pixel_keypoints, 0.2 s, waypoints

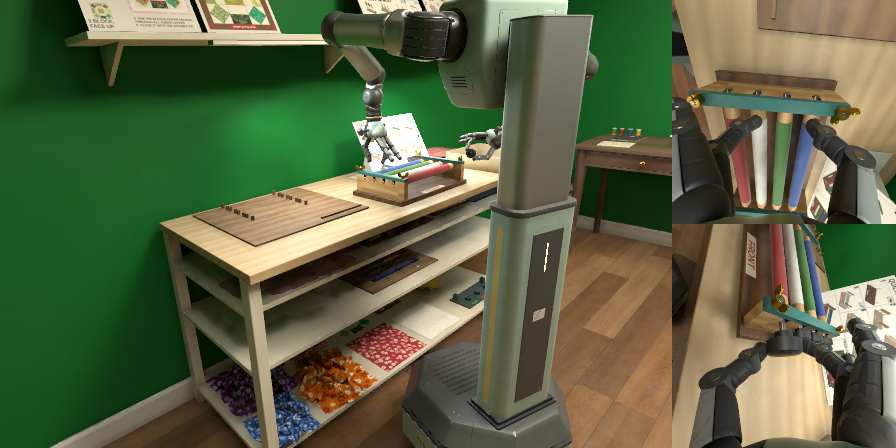R 592 -309 1881, -84 53 8, -50 -83 26, 35, tips 0 -27 145, 23 77 145, 0 26 146, -23 77 146. L 156 -253 1685, 8 95 31, -67 -18 72, 51, tips 0 35 145, 23 -101 131, 0 -33 147, -23 -100 132. Base. Camera 503, -5 -94 -34

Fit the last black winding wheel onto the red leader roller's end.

R656373502636402503630390501t500506498i500500500m500489497r500501500 L537356501531402503547405498t500500500i500499499m500499500r500497497 B500500500
